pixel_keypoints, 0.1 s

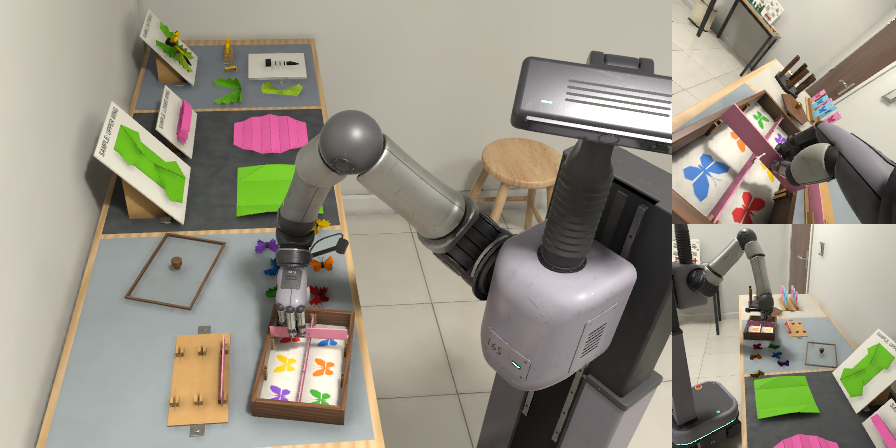R -67 189 1239, 0 87 50, -10 49 -86, 0, tips 12 36 103, 20 44 105, 6 44 105, -8 36 47. Base. Camera 982, 3 -78 -62

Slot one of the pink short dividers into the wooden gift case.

R459574500462652500460662500t506535476i495481490m498481487r500500500 B500500500
